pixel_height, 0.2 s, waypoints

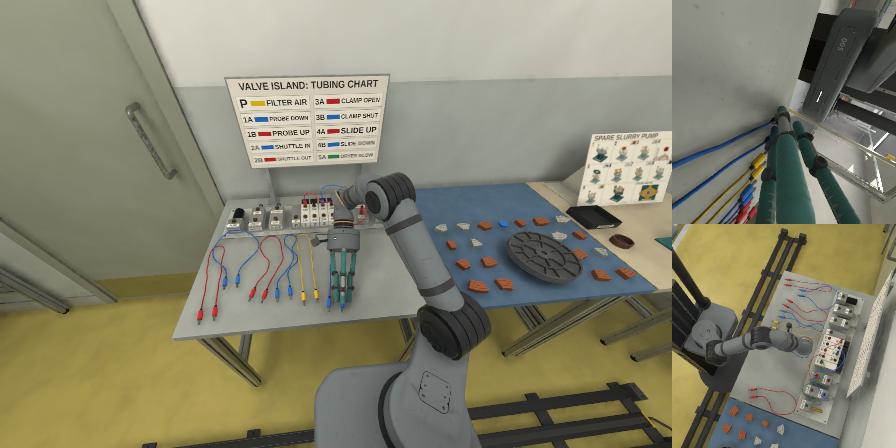R 20 609 322, -2 57 -82, 86 -41 -31, 28. Base. Head -5 44. Camera 634, 0 69 72, 100 0 0

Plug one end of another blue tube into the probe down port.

R342297023501500500500
